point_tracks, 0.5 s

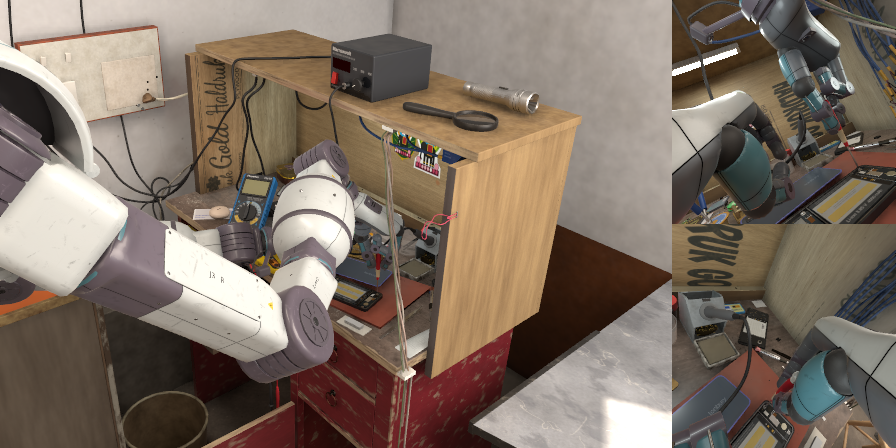R 91 80 1414, 1 84 54, 96 14 -23, 0, tips 21 43 153, 24 69 154, 9 56 79. L 23 67 1494, 71 49 50, -59 81 5, 0, tips 24 -45 133, 27 -72 136, 9 -54 92. Base. Camera 1592, 3 -88 -47
0: (379.7, 212.3, 1.350)
1: (373.4, 260.1, 1.417)
2: (382.7, 261.6, 1.412)
3: (0.021, 0.043, 0.153)
4: (0.024, 0.069, 0.154)
5: (0.009, 0.056, 0.079)
10: (306.0, 226.8, 1.434)
11: (342.9, 256.7, 1.495)
12: (348.2, 249.5, 1.494)
13: (0.024, -0.045, 0.133)
14: (0.027, -0.072, 0.136)
15: (0.009, -0.054, 0.092)
base: (0.000, 0.000, 0.000)

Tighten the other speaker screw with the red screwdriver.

0: (382.2, 209.5, 1.346)
1: (374.5, 258.2, 1.411)
2: (384.0, 258.2, 1.411)
3: (0.024, 0.057, 0.149)
4: (0.026, 0.056, 0.150)
10: (306.2, 227.0, 1.433)
11: (343.2, 257.0, 1.494)
12: (348.5, 249.8, 1.493)
15: (0.009, -0.054, 0.093)
